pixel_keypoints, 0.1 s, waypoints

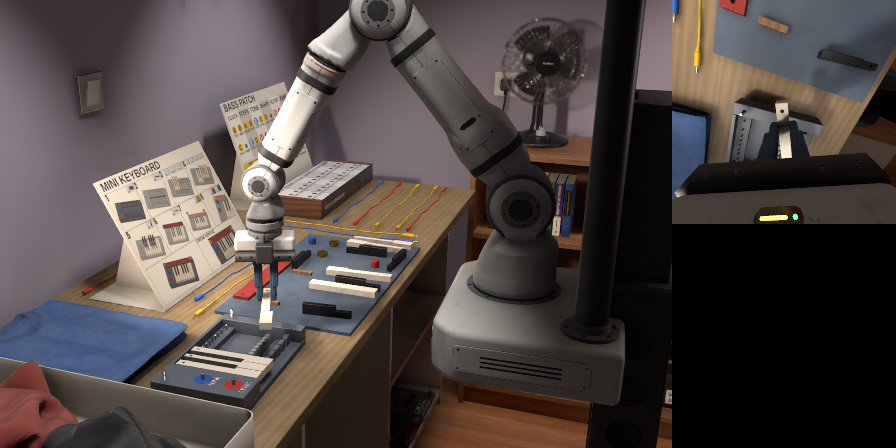R -132 132 1566, 0 95 33, 100 -1 4, 15. Base. Camera 718, 0 -95 -32

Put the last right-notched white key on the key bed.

R411525475407616473417613478 B500500500
